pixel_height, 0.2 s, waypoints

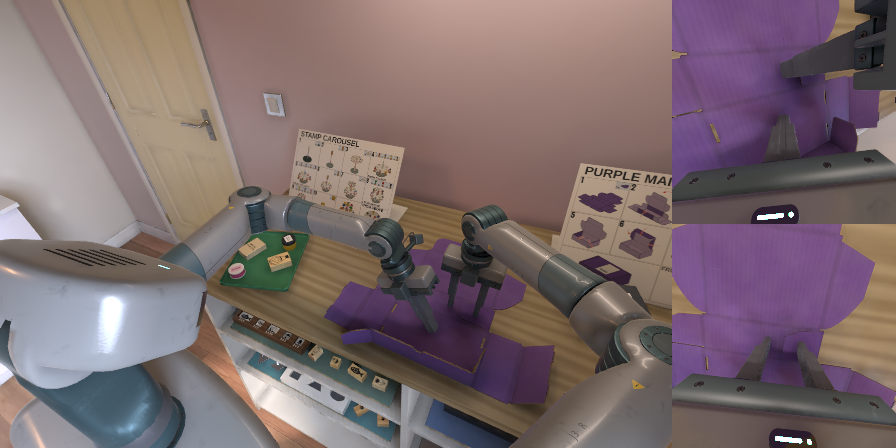R 241 733 564, -3 100 3, 85 4 -53, 50. L 153 739 517, 40 88 -25, 74 -47 -49, 0. Base. Camera 755, -6 62 78, 99 10 0

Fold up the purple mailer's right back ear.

R467292017500500500499 L436313005501502502501 B500500500
